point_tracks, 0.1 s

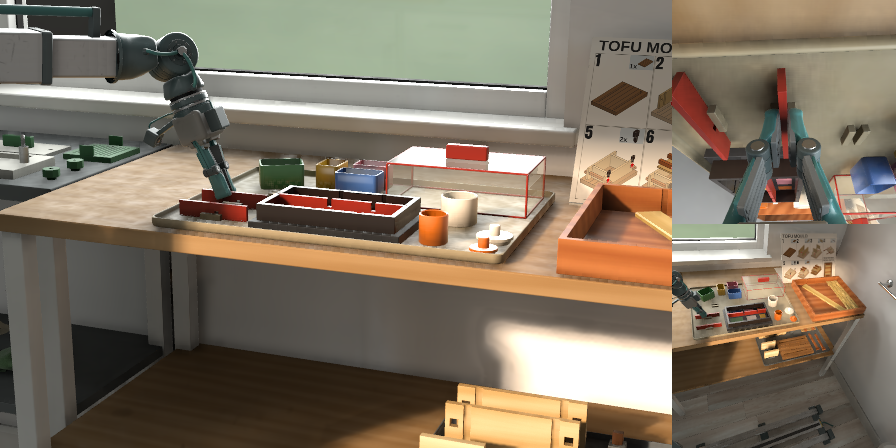R -184 -59 1839, 36 93 11, 36 -25 90, 5. Base. Camera 467, 0 -96 -27
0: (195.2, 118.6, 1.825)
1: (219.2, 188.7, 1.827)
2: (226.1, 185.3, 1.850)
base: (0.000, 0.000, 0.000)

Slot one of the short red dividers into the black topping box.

0: (194.8, 110.8, 1.821)
1: (219.6, 180.7, 1.825)
2: (225.1, 178.1, 1.843)
